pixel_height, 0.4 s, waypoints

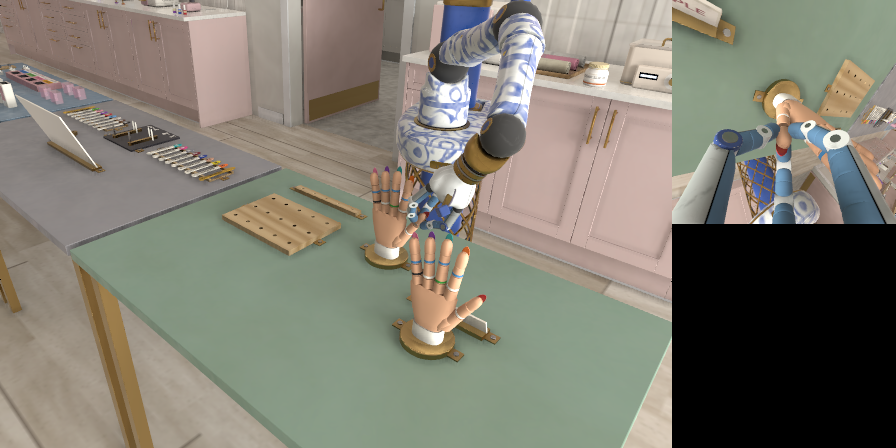R 185 487 902, -42 84 36, -51 -54 67, 12, tips 0 -14 146, 12 7 146, -12 7 146. Base. Camera 622, 1 49 87, 100 -2 0

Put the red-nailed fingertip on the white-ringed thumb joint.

R419218130502496498489t501514492i479489487m517491490 B500500500
